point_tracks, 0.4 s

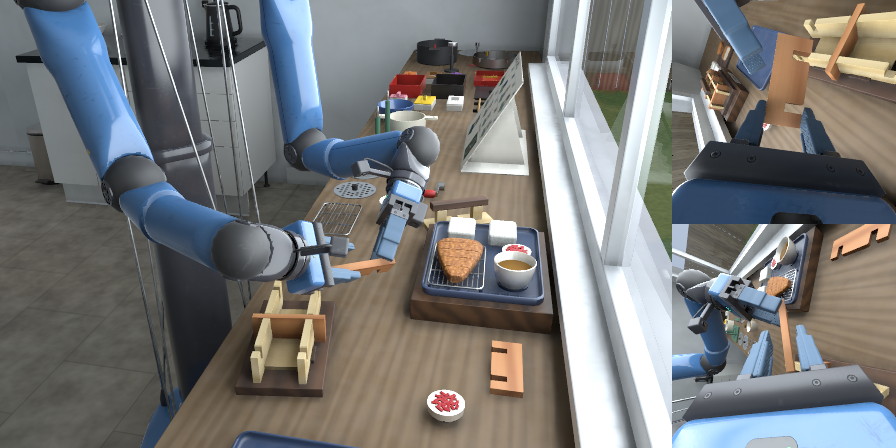R 15 59 971, 61 12 78, 21 93 -30, 35. L 77 55 1045, -32 87 -38, -17 34 92, 49. Base. Camera 682, -3 -90 -44
0: (293.5, 255.7, 0.877)
1: (341.2, 244.8, 0.979)
2: (348.7, 278.6, 0.963)
10: (401.4, 194.8, 1.091)
11: (376.4, 262.2, 1.077)
12: (386.1, 249.9, 1.013)
base: (0.000, 0.000, 0.000)

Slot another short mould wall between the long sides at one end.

0: (300.9, 256.8, 0.889)
1: (347.0, 245.8, 0.991)
2: (355.0, 279.0, 0.974)
10: (401.5, 194.9, 1.091)
11: (377.1, 261.5, 1.072)
12: (385.5, 251.0, 1.018)
